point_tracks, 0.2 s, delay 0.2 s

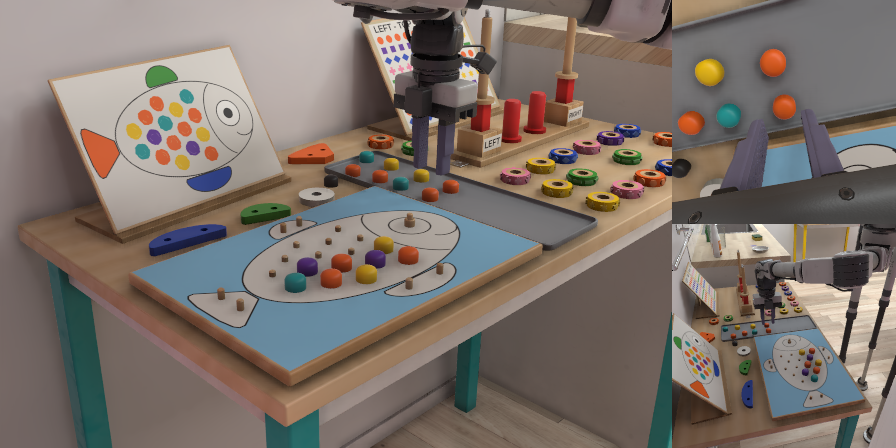R 136 -87 1138, 0 92 40, 69 28 -67, 31. Base. Camera 1200, -1 -92 -40
0: (434.6, 77.4, 1.090)
1: (417.1, 157.1, 1.155)
2: (444.7, 165.5, 1.121)
base: (0.000, 0.000, 0.000)

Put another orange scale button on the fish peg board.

0: (433.8, 85.7, 1.093)
1: (416.4, 164.5, 1.158)
2: (443.8, 173.3, 1.124)
